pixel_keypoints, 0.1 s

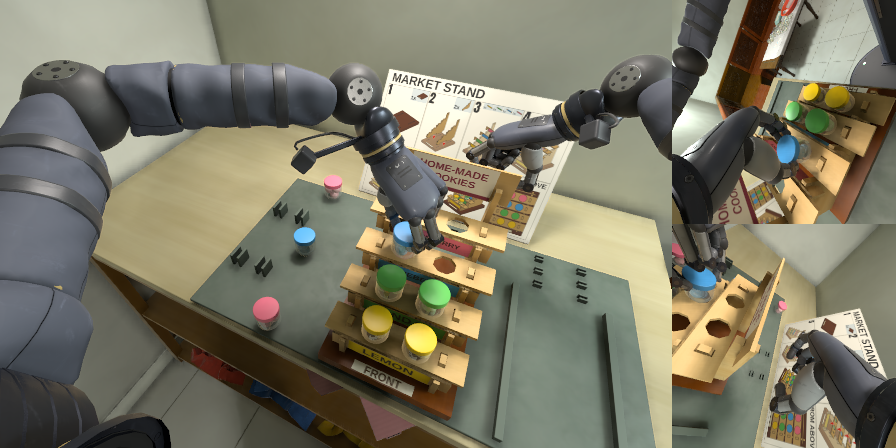R 285 -73 590, 0 69 72, -80 -43 42, 26, tips 16 19 107, 16 75 108, 6 43 74, -10 40 66, -21 39 60. L 113 14 516, 22 55 81, -57 -60 57, 38, tips 15 -18 124, 24 -72 126, 6 -71 125, -10 -43 56, -22 -41 51. Base. Head 22 46. Camera 1373, 0 -69 -72

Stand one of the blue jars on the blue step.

R685346500672446498644429502t500500500i500500500m500500500r500500500l500500500 L566443509562502499580528516t501488498i499506499m500507498r500500500l501501501 B500500500
